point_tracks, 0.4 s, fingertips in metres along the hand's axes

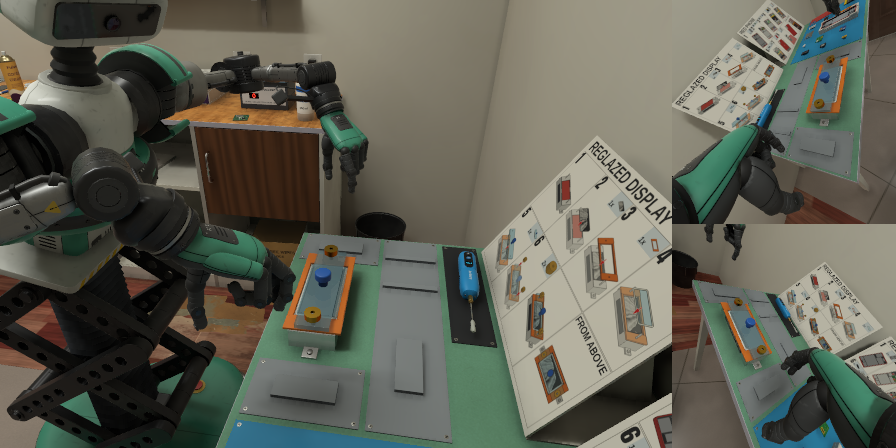R -117 103 539, 0 87 50, 91 -21 37, 79, tips 15 0 124, 24 94 125, 7 94 125, -10 40 66, -21 40 59. L 9 -92 931, 0 86 51, -59 -41 69, 43, tips 15 -7 125, 15 -86 126, 6 -44 74, -10 -40 66, -21 -39 60. Base. Camera 513, 1 -86 -51
0: (227.1, 222.3, 0.479)
1: (197.6, 319.1, 0.521)
2: (277.7, 296.2, 0.557)
3 thumb: (0.015, 0.000, 0.124)
4 index: (0.024, 0.094, 0.125)
5 middle: (0.007, 0.094, 0.125)
6 ring: (-0.010, 0.040, 0.066)
7 little: (-0.021, 0.040, 0.059)
10: (339.8, 123.9, 0.870)
11: (330.5, 174.4, 0.952)
12: (348.3, 184.6, 0.909)
13 thumb: (0.015, -0.007, 0.125)
14 index: (0.015, -0.086, 0.126)
15 middle: (0.006, -0.044, 0.074)
16 ring: (-0.010, -0.040, 0.066)
17 little: (-0.021, -0.039, 0.060)
base: (0.000, 0.000, 0.000)

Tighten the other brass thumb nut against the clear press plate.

0: (220.6, 227.3, 0.468)
1: (191.1, 326.0, 0.510)
2: (273.0, 301.7, 0.547)
6 ring: (-0.010, 0.041, 0.065)
7 little: (-0.022, 0.040, 0.059)
10: (339.9, 124.0, 0.870)
11: (330.7, 174.5, 0.952)
12: (348.4, 184.6, 0.909)
16 ring: (-0.010, -0.040, 0.065)
17 little: (-0.021, -0.039, 0.059)
